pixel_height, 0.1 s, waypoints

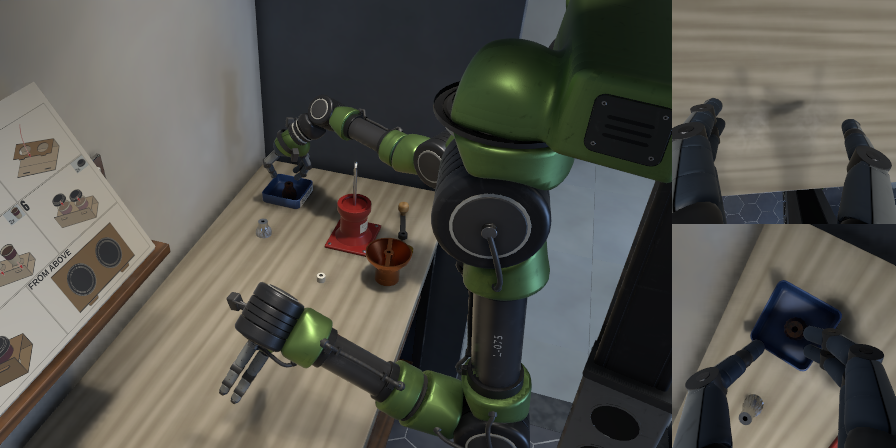R -124 887 1406, -19 93 32, 96 11 26, 43, tips 0 -31 145, 12 30 146, -12 29 147. L -128 827 719, -33 93 18, 46 -1 89, 126, tips 0 75 145, 12 -74 147, -12 -74 147. Base. Camera 976, 0 60 80, 100 -1 0

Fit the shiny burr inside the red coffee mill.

R280174099493502508501t500500500i500500500m500500500 L255359150 B500500500
